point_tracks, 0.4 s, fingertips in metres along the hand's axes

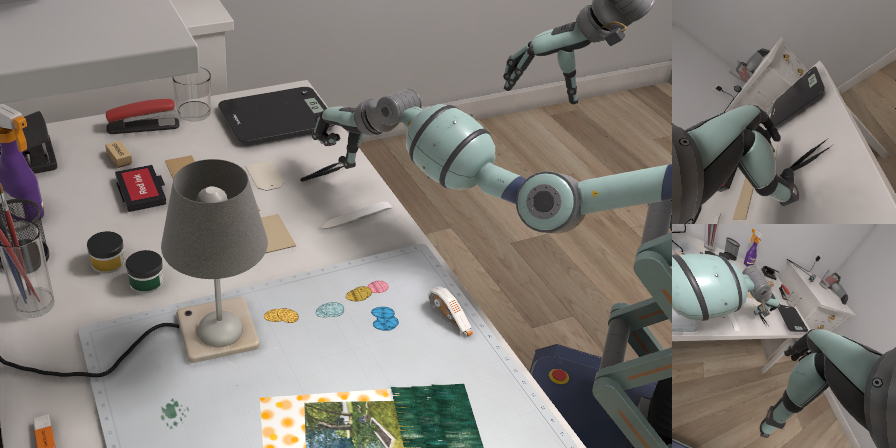R 370 -241 1537, -4 78 63, -92 -27 27, 96, tips 15 -12 123, 21 106 124, 4 106 125, -13 107 122. L -11 -136 1648, -35 72 60, 61 66 -43, 30, tips 16 -16 108, 16 -77 107, 6 -44 73, -10 -40 65. Camera 984, 4 -78 -63
0: (553.7, 28.3, 1.462)
1: (572.3, 96.8, 1.521)
2: (508.7, 82.2, 1.553)
3 thumb: (0.015, -0.012, 0.123)
4 index: (0.021, 0.106, 0.124)
5 middle: (0.004, 0.106, 0.125)
6 ring: (-0.013, 0.107, 0.122)
10: (351.4, 103.1, 1.576)
11: (337.1, 160.9, 1.638)
12: (321.4, 144.8, 1.659)
13 thumb: (0.016, -0.016, 0.108)
14 index: (0.016, -0.077, 0.107)
15 middle: (0.006, -0.044, 0.073)
16 ring: (-0.010, -0.040, 0.065)

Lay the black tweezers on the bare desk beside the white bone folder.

0: (553.9, 28.4, 1.461)
1: (572.3, 97.0, 1.521)
2: (508.7, 82.2, 1.552)
10: (375.2, 86.3, 1.527)
11: (362.9, 150.3, 1.584)
12: (339.1, 126.4, 1.615)
13 thumb: (0.017, 0.002, 0.124)
14 index: (0.015, -0.092, 0.125)
15 middle: (0.006, -0.043, 0.074)
16 ring: (-0.010, -0.040, 0.066)
